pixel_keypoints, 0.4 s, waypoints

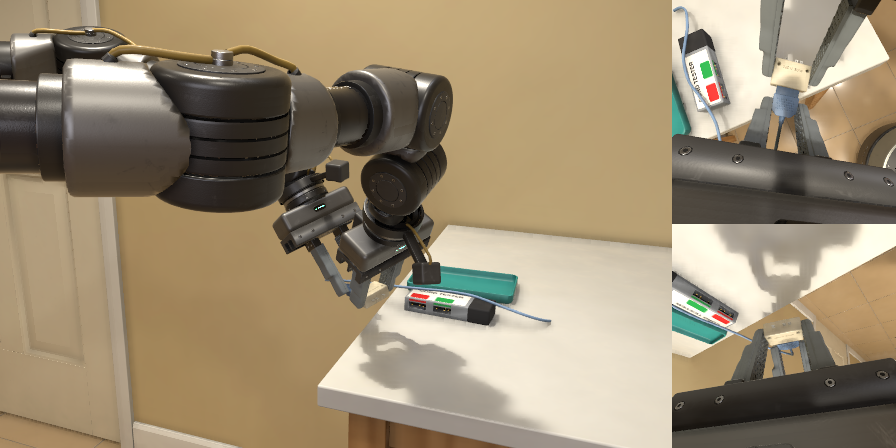R 48 85 843, -12 68 73, -78 38 -49, 39. L 20 78 883, 48 87 -9, -79 39 -47, 27. Camera 377, 1 -96 -27

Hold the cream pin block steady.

R550502505547582501519606507 L475471492511590499523580484
